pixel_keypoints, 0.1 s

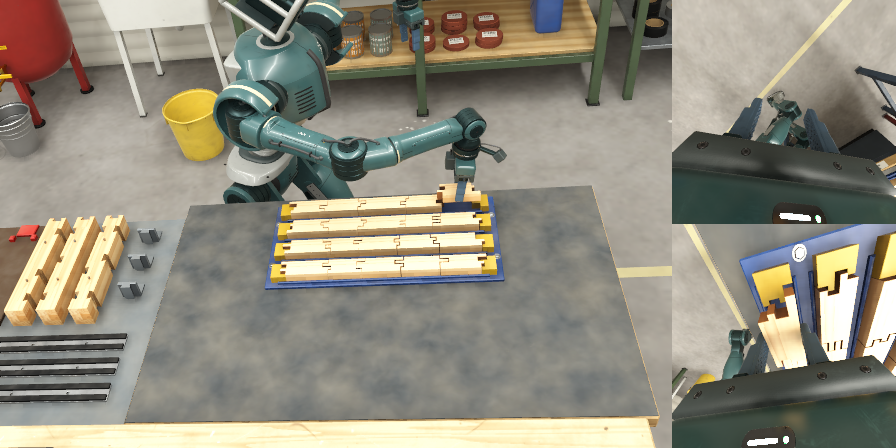R 316 -87 1904, -1 72 69, -6 69 -72, 43. L 231 -566 2306, 13 73 68, 45 56 -69, 59. Base. Camera 1332, -12 -72 -68

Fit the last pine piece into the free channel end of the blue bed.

R626395500619440499621460502 L570174500 B500500500
